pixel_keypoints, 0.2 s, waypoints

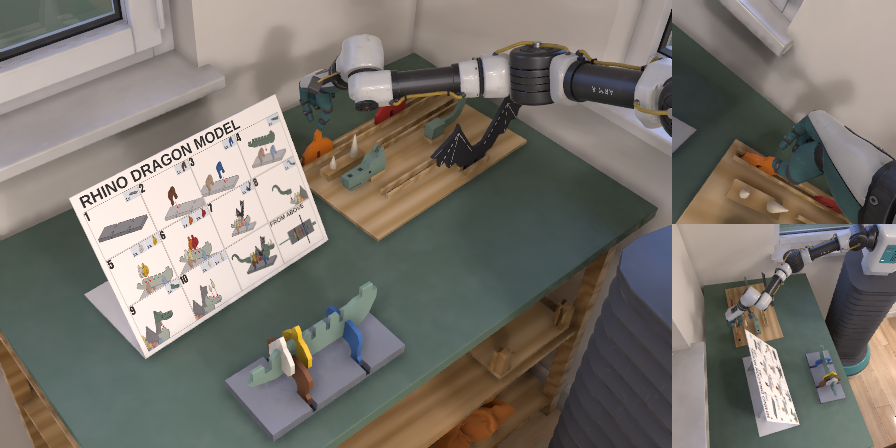R -41 -214 1709, -4 72 70, -69 -53 50, 7, tips 15 31 124, 15 63 126, 7 44 74, -9 40 66, -21 39 59. Base. Camera 1152, 3 -72 -70

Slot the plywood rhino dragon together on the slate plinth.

R480270500485350499474339501t500500500i500500500m500500500r500500500l500500499 B500500500
